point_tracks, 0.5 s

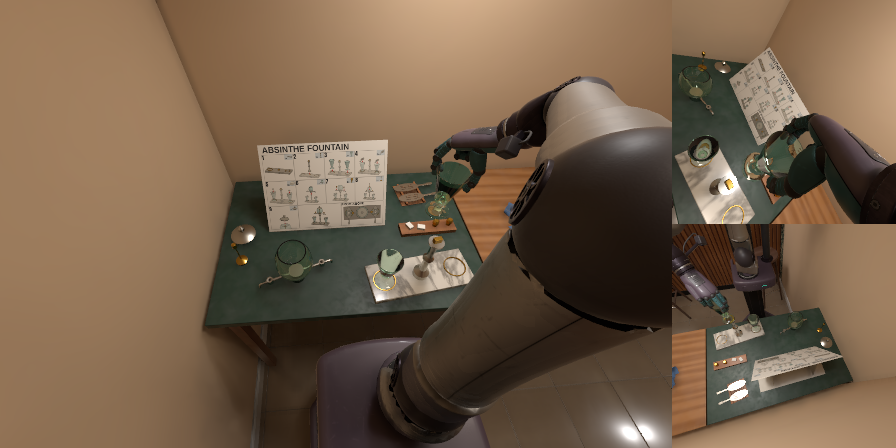R 256 -103 595, -1 61 80, -64 -61 46, 60, tips 15 9 124, 24 84 126, 6 84 125, -10 42 57, -22 41 51. Base. Camera 796, 0 -61 -79
0: (474.4, 127.9, 0.499)
1: (467.2, 186.2, 0.577)
2: (436.6, 166.8, 0.613)
3: (0.015, 0.009, 0.124)
4: (0.024, 0.084, 0.126)
5: (0.006, 0.084, 0.125)
6: (-0.010, 0.042, 0.057)
7: (-0.022, 0.041, 0.051)
base: (0.000, 0.000, 0.000)

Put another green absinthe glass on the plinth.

0: (510.9, 166.4, 0.551)
1: (496.8, 213.9, 0.631)
2: (473.6, 196.9, 0.663)
3: (0.016, 0.023, 0.123)
4: (0.023, 0.077, 0.126)
5: (0.006, 0.076, 0.124)
6: (-0.010, 0.041, 0.057)
7: (-0.021, 0.040, 0.052)
